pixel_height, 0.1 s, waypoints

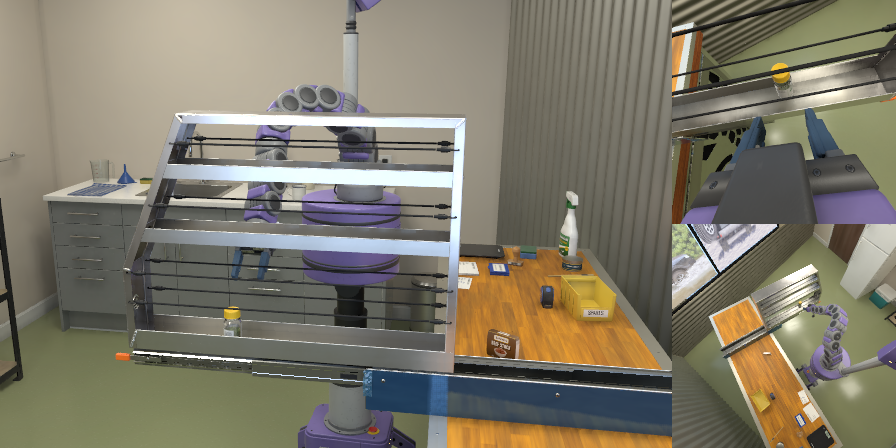R -226 538 1590, -13 69 -71, -98 0 18, 58. Base. Camera 800, 0 25 97, 100 0 0

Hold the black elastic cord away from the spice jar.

R243298209494501502500 B500500499
